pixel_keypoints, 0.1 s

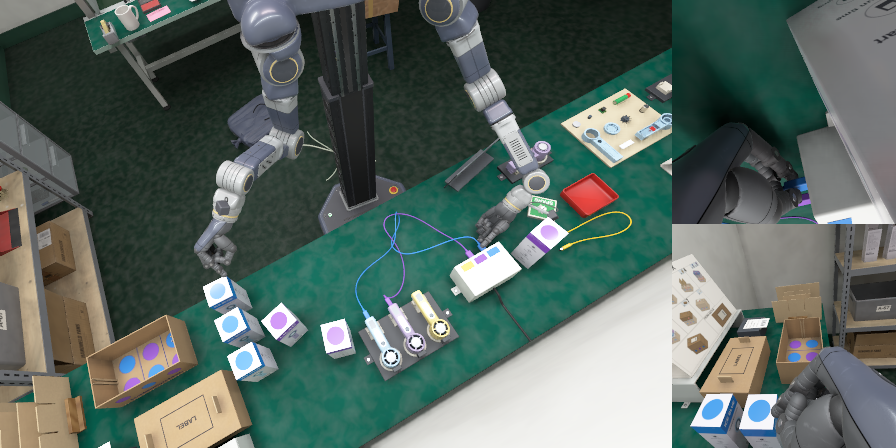R -279 119 878, 30 90 32, -95 32 -2, 0, tips 21 44 80, 17 46 124, 7 44 74, -10 40 66, -22 39 60. L 454 63 1102, -68 72 -14, -7 -26 -96, 0, tips 18 -37 125, 22 -56 127, 5 -43 114, -10 -41 57, -22 -41 51. Base. Camera 1111, -12 -43 -90

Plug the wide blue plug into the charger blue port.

R367506500t500500500i499502501m500500500r500499501l500500500 L668488499645528500643529500t500503499i500498499m500501500r500500500l501501500 B500500500
